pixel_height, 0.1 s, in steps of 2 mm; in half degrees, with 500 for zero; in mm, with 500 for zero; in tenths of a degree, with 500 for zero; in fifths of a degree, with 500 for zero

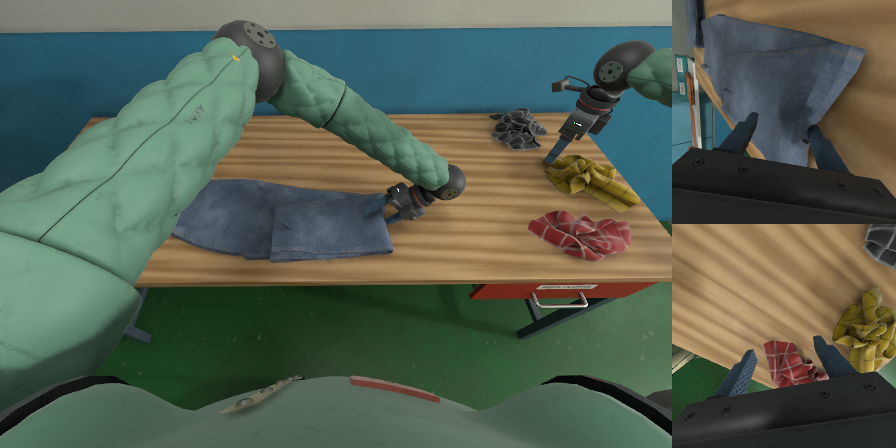R 566 491 575, 0 100 0, 71 0 71, 79. L 113 651 484, -74 67 0, 67 74 0, 70. Base. Head 0 54. Camera 1493, 0 82 58, 100 1 0

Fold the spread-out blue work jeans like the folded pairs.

R556149501 L376216419500500500484 B500500500 E501500
